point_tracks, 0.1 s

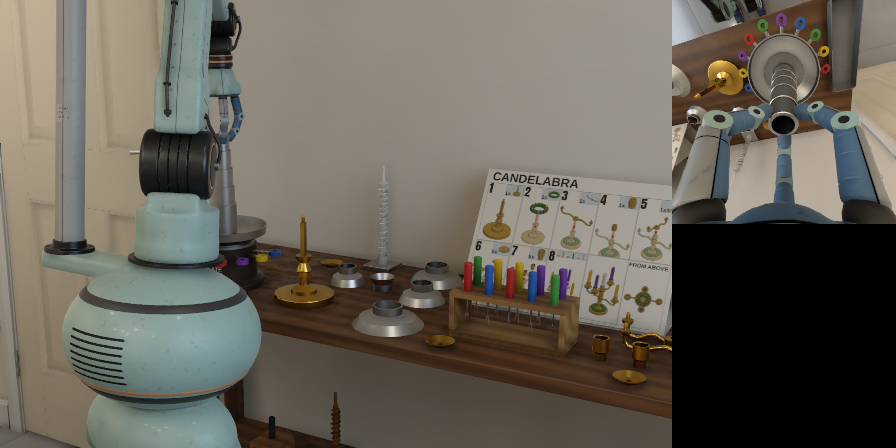R -251 -191 2029, 0 97 23, -26 -22 94, 27, tips 0 -23 145, 18 10 145, -18 11 145. Base. Camera 626, 0 -97 -24
0: (218.6, 80.6, 2.002)
1: (222.0, 137.2, 2.007)
2: (218.8, 134.3, 2.051)
3: (0.000, -0.023, 0.145)
4: (0.018, 0.010, 0.145)
5: (-0.018, 0.011, 0.145)
base: (0.000, 0.000, 0.000)

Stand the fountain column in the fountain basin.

0: (218.7, 82.4, 2.002)
1: (221.5, 138.6, 2.015)
2: (219.3, 136.6, 2.045)
3: (0.000, -0.005, 0.136)
4: (-0.004, -0.005, 0.130)
5: (0.002, 0.000, 0.134)
